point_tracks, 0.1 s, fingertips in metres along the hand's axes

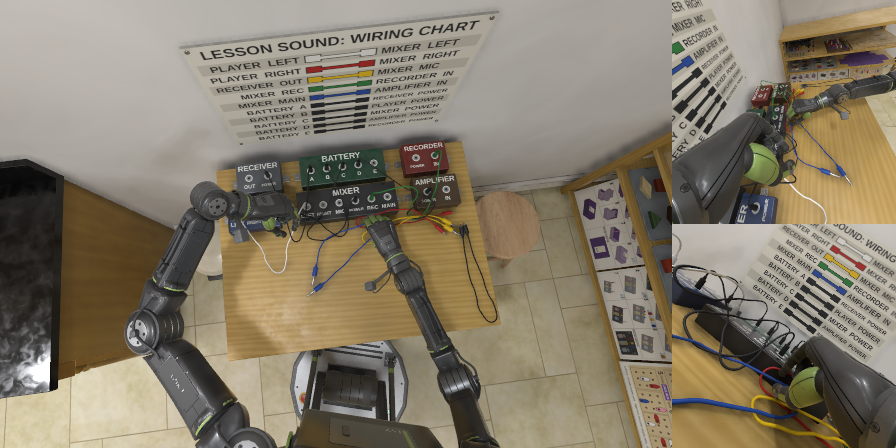R 96 -1 1136, -29 -41 87, -32 -81 -49, 4, tips 15 33 124, 16 61 125, 6 44 74, -10 40 66, -21 39 60. L -118 15 912, 21 55 81, -85 51 -13, 5, tips 15 -32 124, 16 -62 125, 6 -43 75, -10 -40 66, -21 -39 60. Base. Camera 1965, 0 -21 -98
0: (381.6, 240.2, 1.032)
1: (367.2, 225.9, 1.142)
2: (365.0, 219.5, 1.130)
3 thumb: (0.015, 0.033, 0.124)
4 index: (0.016, 0.061, 0.125)
5 middle: (0.006, 0.044, 0.074)
6 ring: (-0.010, 0.040, 0.066)
7 little: (-0.021, 0.039, 0.060)
10: (270.3, 200.2, 0.815)
11: (282.9, 231.8, 0.911)
12: (291.8, 226.6, 0.914)
13 thumb: (0.015, -0.032, 0.124)
14 index: (0.016, -0.062, 0.125)
15 middle: (0.006, -0.043, 0.075)
16 ring: (-0.010, -0.040, 0.066)
17 little: (-0.021, -0.039, 0.060)
base: (0.000, 0.000, 0.000)

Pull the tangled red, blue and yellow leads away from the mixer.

0: (380.7, 239.4, 1.038)
1: (366.5, 225.3, 1.148)
2: (364.3, 219.0, 1.136)
3 thumb: (0.015, 0.033, 0.125)
4 index: (0.016, 0.061, 0.126)
5 middle: (0.006, 0.043, 0.074)
6 ring: (-0.010, 0.040, 0.067)
10: (270.4, 200.3, 0.815)
11: (282.9, 231.9, 0.910)
12: (291.8, 226.6, 0.914)
16 ring: (-0.010, -0.040, 0.067)
